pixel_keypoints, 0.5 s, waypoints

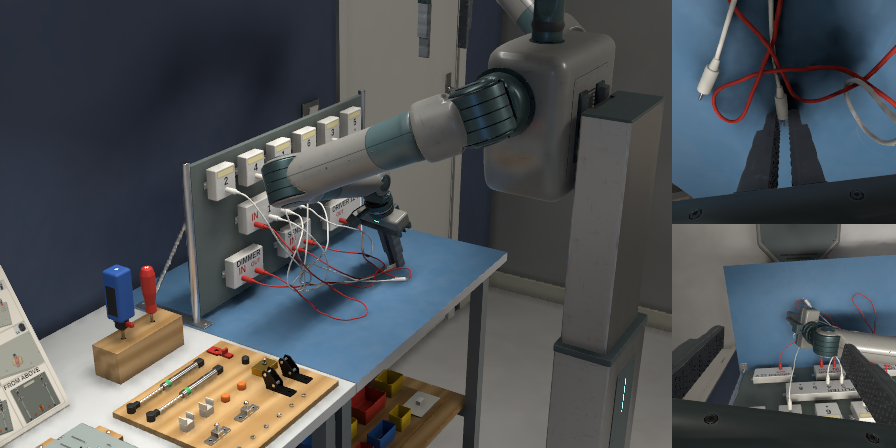R 244 -399 2111, 0 92 39, -71 27 -65, 128. L 153 94 2358, 26 76 59, -72 -25 64, 11. Base. Camera 1909, -1 -92 -38

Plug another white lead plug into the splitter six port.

R609156500 L553497505561549504567553507
